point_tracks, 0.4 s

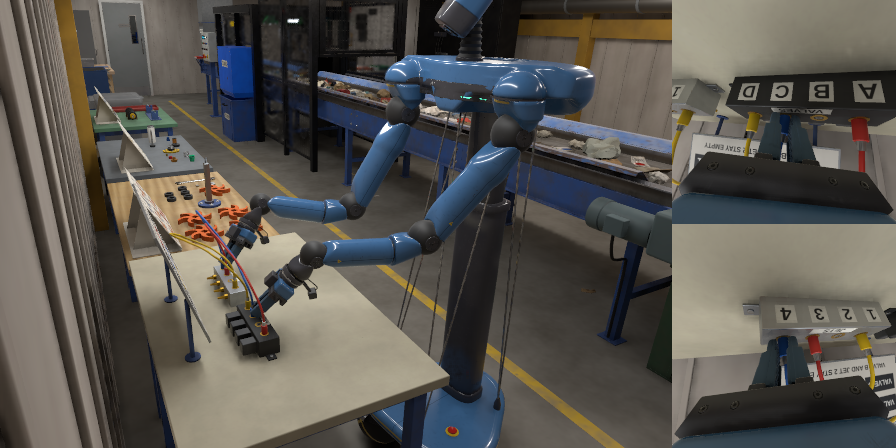R -360 123 1634, -49 85 -21, 73 26 -63, 14. L -216 235 1367, -70 69 19, 12 37 -92, 14. Base. Camera 795, 1 -93 -37
0: (243.8, 229.4, 1.659)
1: (221.5, 259.2, 1.645)
2: (227.7, 262.4, 1.623)
10: (286.1, 279.8, 1.345)
11: (255.7, 312.4, 1.351)
12: (256.1, 305.7, 1.383)
base: (0.000, 0.000, 0.000)

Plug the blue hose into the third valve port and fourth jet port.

0: (244.0, 229.7, 1.660)
1: (220.1, 258.6, 1.649)
2: (228.8, 263.2, 1.618)
10: (286.2, 279.8, 1.345)
11: (255.5, 313.6, 1.345)
12: (256.0, 304.2, 1.389)
